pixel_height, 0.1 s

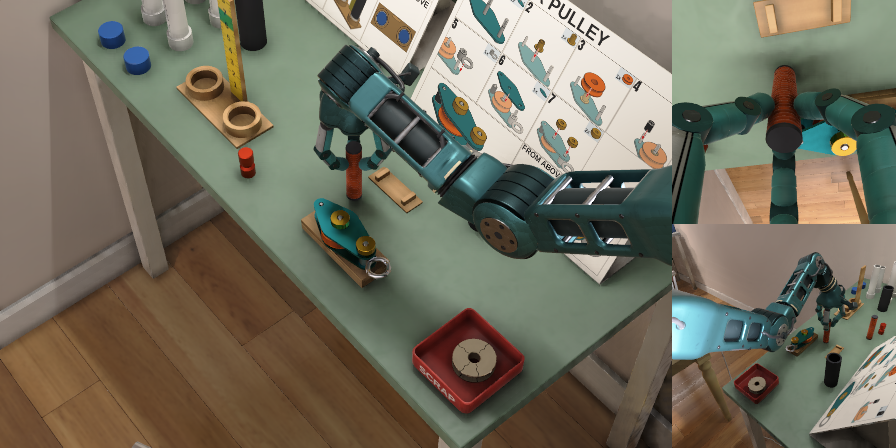R -11 1220 1043, 0 100 0, -1 0 -100, 18, tips 0 -17 152, 15 9 152, -15 9 152. Base. Camera 1316, -2 80 60, 100 3 0

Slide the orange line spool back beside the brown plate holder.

R357158096500500500485t500512495i484491492m515491492 B500500500
